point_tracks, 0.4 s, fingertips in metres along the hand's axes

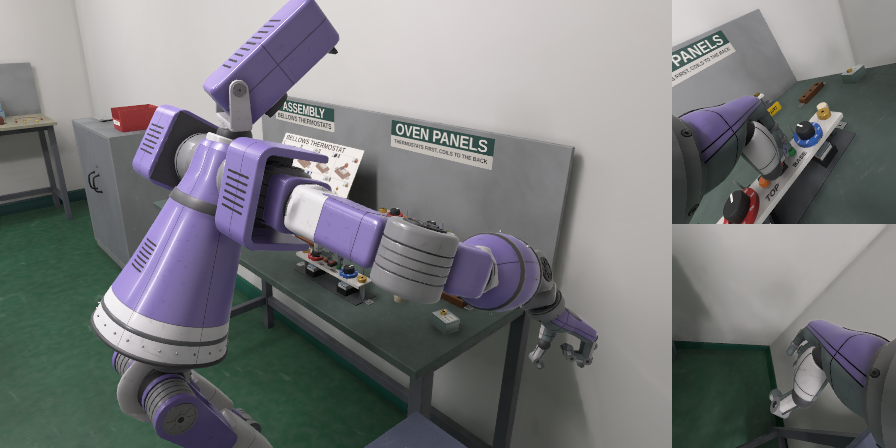R 412 258 924, -1 94 35, 100 -2 9, 41, tips 15 9 116, 15 85 117, 6 44 74, -10 40 66. L 8 105 1397, 33 89 33, -93 36 -5, 0, tips 21 -44 80, 17 -48 124, 6 -44 74, -10 -40 66. Base. Camera 1493, 0 -93 -37
0: (571.4, 306.2, 0.882)
1: (543.9, 364.5, 0.921)
2: (575.5, 363.0, 0.927)
3 thumb: (0.015, 0.009, 0.116)
4 index: (0.015, 0.085, 0.117)
5 middle: (0.006, 0.044, 0.074)
6 ring: (-0.010, 0.040, 0.066)
10: (323.4, 222.4, 1.358)
11: (334.6, 262.1, 1.397)
12: (341.3, 259.5, 1.398)
13 thumb: (0.021, -0.044, 0.080)
14 index: (0.017, -0.048, 0.124)
15 middle: (0.006, -0.044, 0.074)
16 ring: (-0.010, -0.040, 0.066)
base: (0.000, 0.000, 0.000)

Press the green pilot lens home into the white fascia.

0: (571.9, 306.0, 0.883)
1: (544.3, 364.3, 0.922)
2: (575.9, 362.8, 0.928)
6 ring: (-0.010, 0.040, 0.065)
10: (322.5, 218.0, 1.358)
11: (332.7, 258.1, 1.396)
12: (339.4, 255.6, 1.397)
13 thumb: (0.021, -0.045, 0.080)
14 index: (0.017, -0.050, 0.125)
16 ring: (-0.010, -0.040, 0.067)
